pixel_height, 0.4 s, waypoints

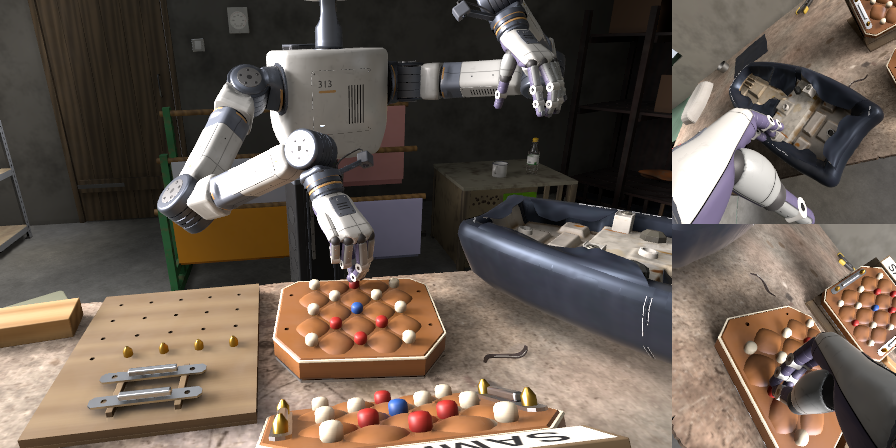R 23 371 722, 1 100 -1, 53 -1 -85, 0, tips 16 43 124, 24 51 125, 6 48 124, -10 42 57, -22 41 52. L 343 125 913, 0 100 0, -38 0 92, 96, tips 15 12 123, 21 -106 124, 4 -106 125, -13 -107 122, -28 -104 102. Base. Camera 436, -1 36 93, 100 2 0

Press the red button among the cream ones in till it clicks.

R354275059501500500500t501513495i498493497m500496498r500501500l500500499 L519106310500500500500 B500500500
